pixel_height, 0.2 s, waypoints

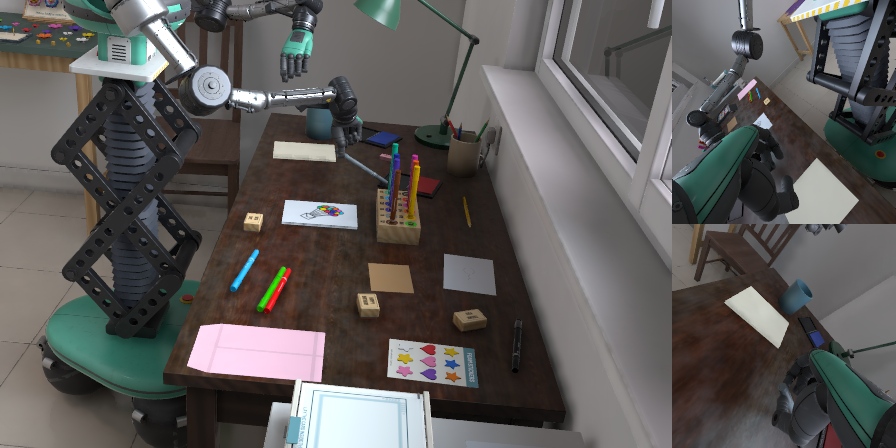R 70 712 1823, 14 99 -1, 2 0 100, 4, tips 17 32 106, 18 58 108, 7 44 73, -10 40 65, -22 39 58. L -81 582 2010, 0 100 1, 23 -1 97, 14, tips 17 -26 106, 17 -67 108, 6 -43 74, -10 -40 66, -22 -39 59. Base. Camera 780, 3 44 90, 100 -8 0

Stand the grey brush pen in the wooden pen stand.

R353130139500500491501t500500500i499499500m500500501r500500500l500500501 L288081197500501499499t500500500i500500500m501500499r500500500l500500500 B500500500
